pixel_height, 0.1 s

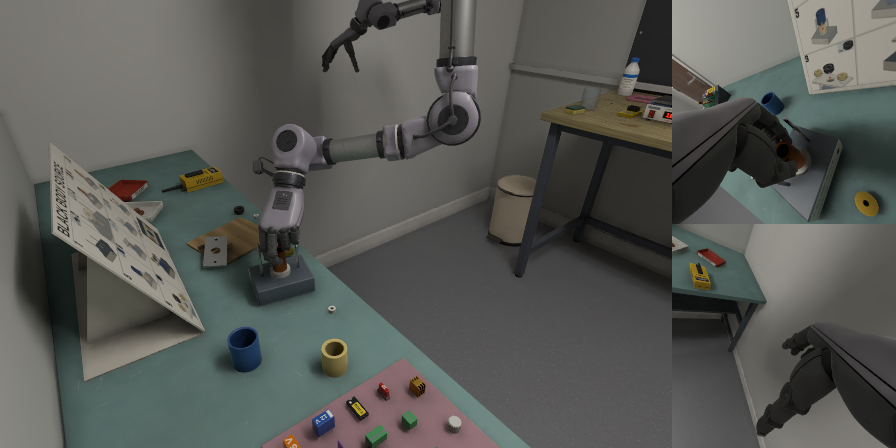R 12 270 1564, 0 100 0, -97 0 25, 96, tips 15 -12 123, 26 105 124, 5 106 125, -16 106 122, -40 102 103. L -131 477 692, 0 100 0, 25 0 97, 22, tips 15 -26 124, 22 -63 126, 5 -63 125, -12 -43 55, -28 -40 51. Base. Camera 564, -1 51 86, 100 2 0

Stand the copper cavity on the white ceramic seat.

R340068293 L276253087500500500485t502488497i499507498m500505498r500500500l500500500 B500500500
